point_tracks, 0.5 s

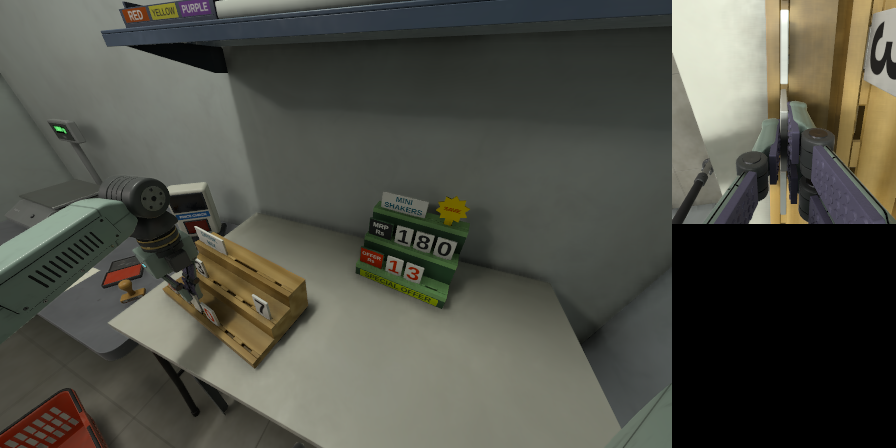R -337 157 517, 0 83 56, 53 -48 70, 4. Base. Camera 1353, 0 -83 -56
0: (167.0, 251.6, 0.450)
1: (183.7, 294.6, 0.509)
2: (193.9, 287.5, 0.525)
base: (0.000, 0.000, 0.000)

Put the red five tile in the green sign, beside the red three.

0: (184.1, 210.9, 0.434)
1: (200.0, 259.3, 0.495)
2: (209.1, 254.6, 0.508)
